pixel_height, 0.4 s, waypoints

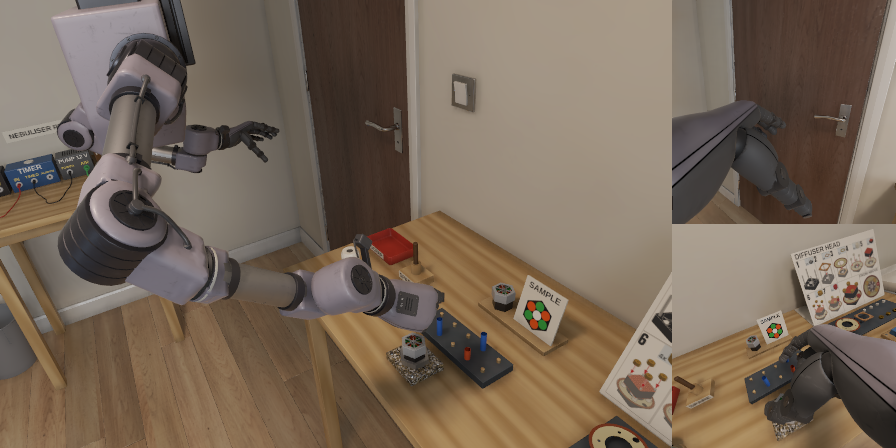R 83 573 686, 5 72 70, 97 13 -21, 39, tips 15 10 124, 24 83 126, 5 43 74, -11 41 66, -27 37 59. L -258 504 1394, 76 65 9, -22 38 -90, 96, tips 15 12 123, 26 -105 124, 5 -106 125, -16 -106 122, -40 -102 103. Base. Camera 753, -5 50 87, 99 10 0

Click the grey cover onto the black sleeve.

R413301179499500500501t501500500i500500500m500500500r500500499l500501499 L268144249 B500500500
